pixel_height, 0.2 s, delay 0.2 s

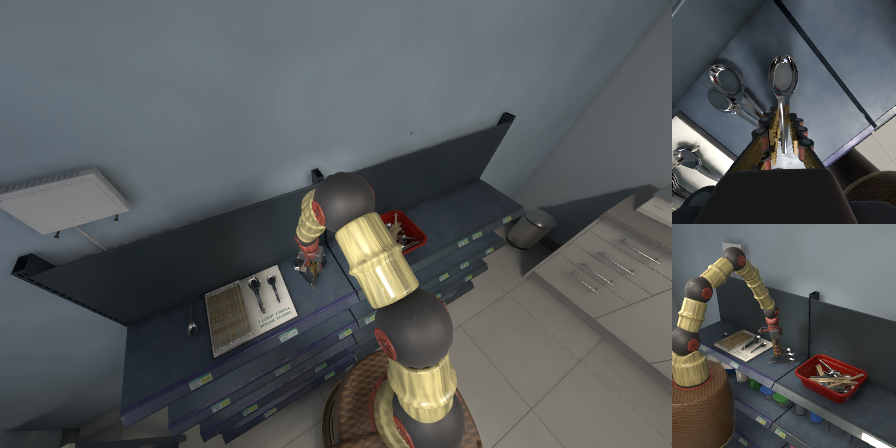R -86 896 517, 5 100 8, 97 -4 -23, 15. Base. Camera 956, 0 75 66, 100 0 0

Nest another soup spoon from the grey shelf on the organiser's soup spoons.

R313267076501496500495 B500500500
